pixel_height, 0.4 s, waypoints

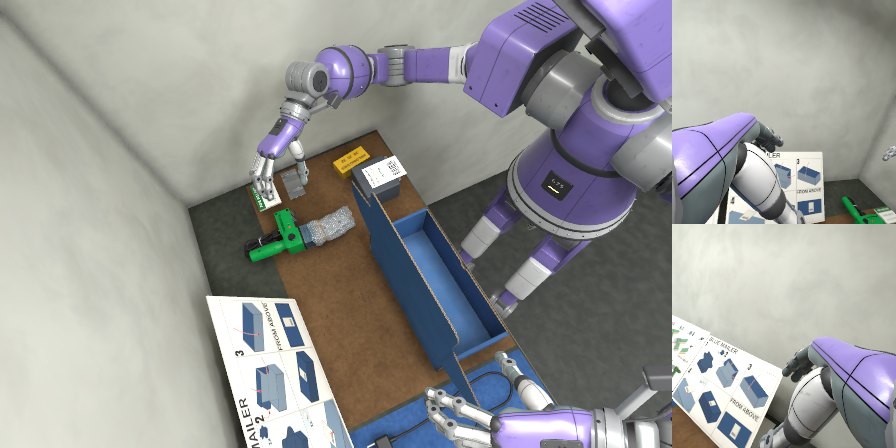R -173 655 430, 2 84 -55, -70 -38 -61, 77, tips 15 2 125, 21 94 126, 4 95 125, -12 96 122. L 119 545 41, -46 64 61, 88 22 43, 96, tips 15 12 123, 21 -106 124, 4 -106 125, -13 -107 122. Base. Camera 1020, -9 89 45, 99 10 0

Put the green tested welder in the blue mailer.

R296198266518461538505t500496499i500501500m500500500r500500500 L468377475 B500500500
